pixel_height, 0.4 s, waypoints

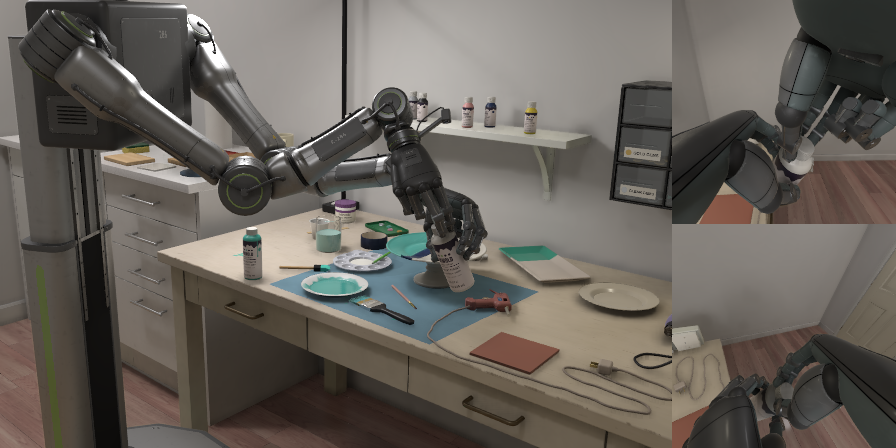R 204 375 1332, 34 94 4, 0 4 -100, 18, tips 13 37 148, 29 67 148, 11 78 150, -12 52 66, -26 49 60. L 226 429 1337, -9 75 -66, -85 28 44, 40, tips 16 -22 149, 30 -78 149, 7 -81 150, -12 -51 66, -26 -50 60. Camera 682, 0 27 96, 100 0 0

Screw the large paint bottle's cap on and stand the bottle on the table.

R441224306501500501502t500499500i500501500m499502500r500500500l500500500 L452249253499500500485t508450482i495522492m499524490r500500500l501501501
